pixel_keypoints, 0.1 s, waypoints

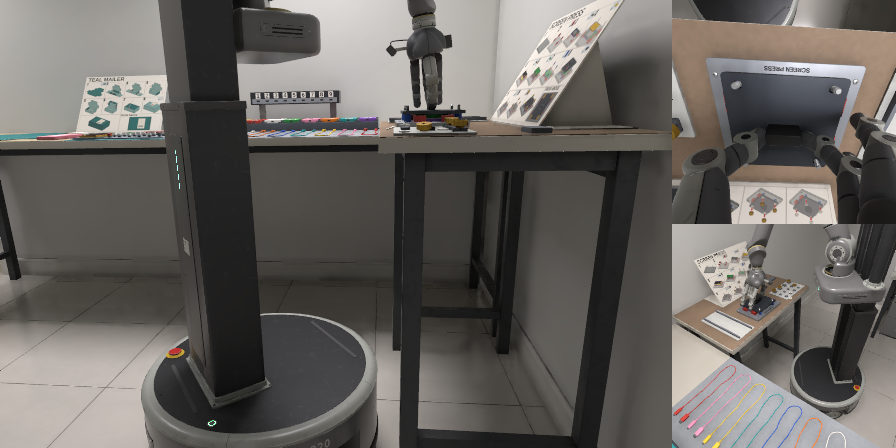R 252 -331 1190, 15 96 25, 10 -27 96, 41, tips 0 -34 176, 30 95 176, 0 31 178, -30 94 177. Base. Camera 909, -2 -97 -26

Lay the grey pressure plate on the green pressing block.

R589241500594312505592312495t500499500i500501500m500501500r500501500 B501500500
